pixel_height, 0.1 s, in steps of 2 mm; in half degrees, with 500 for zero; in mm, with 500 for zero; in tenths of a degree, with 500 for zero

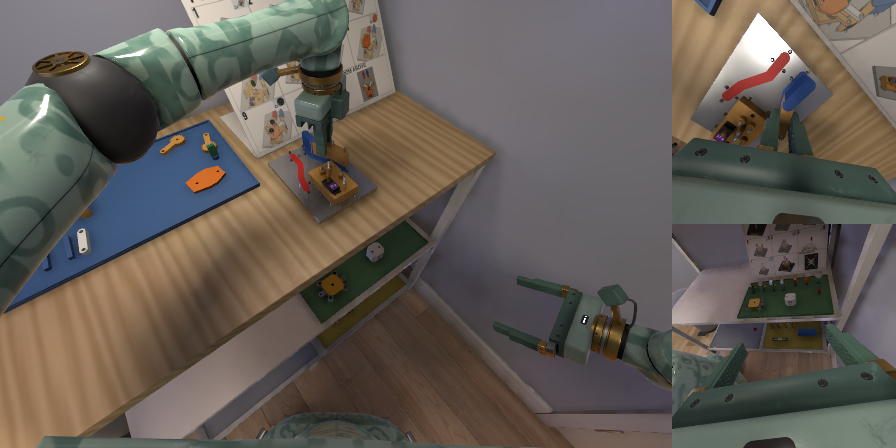R 349 538 180, -64 52 56, 65 -2 76, 110. L -24 364 443, 0 100 -1, 39 1 92, 13. Base. Camera 1235, 0 82 57, 100 0 0

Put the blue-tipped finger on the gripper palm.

R512303348 L322147432501500500487 B500500500
